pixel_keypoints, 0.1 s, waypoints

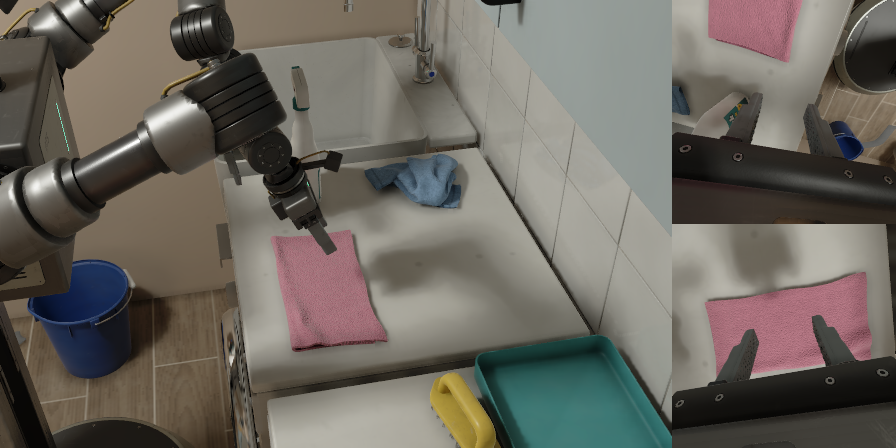R -21 17 1409, 44 67 60, 23 56 -79, 62. L -152 -93 1524, 19 76 62, -97 26 -2, 48. Base. Camera 995, -3 -80 -61

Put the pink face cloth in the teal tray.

R456438504485490503492533504 L400338502397427501433414502 B500500500
